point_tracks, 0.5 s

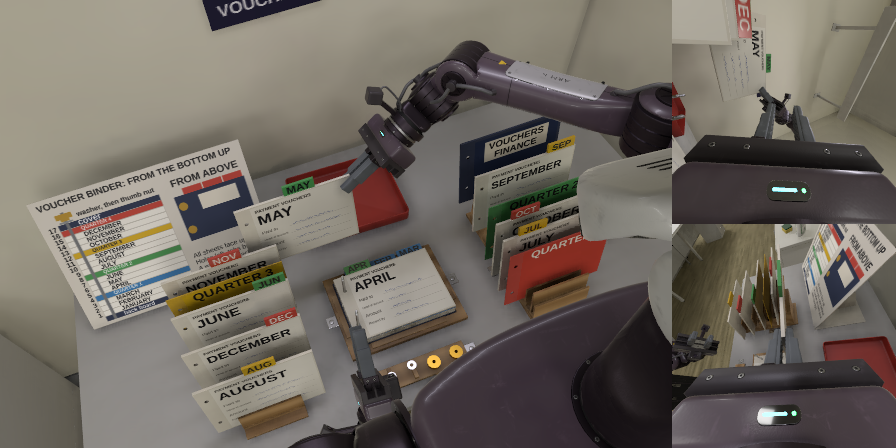R 20 -72 953, -69 66 31, -31 -65 69, 4. L 36 180 872, -23 -97 0, 11 -3 -99, 25. Base. Camera 1034, -9 -57 -82
0: (395.4, 134.0, 0.916)
1: (348.7, 186.3, 0.945)
2: (344.2, 178.0, 0.962)
10: (374.5, 406.8, 0.871)
11: (359.4, 336.9, 0.850)
12: (355.1, 332.1, 0.894)
base: (0.000, 0.000, 0.000)

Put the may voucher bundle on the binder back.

0: (448.8, 127.8, 0.913)
1: (404.1, 184.1, 0.924)
2: (400.0, 180.1, 0.942)
10: (387.3, 401.6, 0.874)
11: (372.6, 331.8, 0.853)
12: (367.7, 327.3, 0.897)
